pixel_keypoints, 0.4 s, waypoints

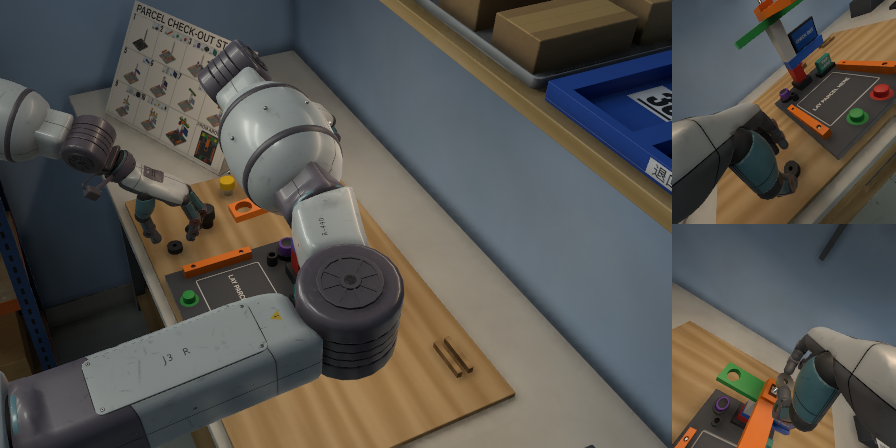R -55 -99 1278, -1 74 68, 89 -30 33, 11, tips 25 37 133, 27 81 135, 9 56 79. L -330 18 1490, 2 75 66, -98 14 -14, 47, tips 21 -24 153, 30 -92 155, 6 -92 155. Base. Camera 1057, 3 -76 -65

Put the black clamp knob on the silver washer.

R465335507461424508472418505t501513495i502487494m500500500 L327443500323516500352508500t501500500i500501500 B500500500
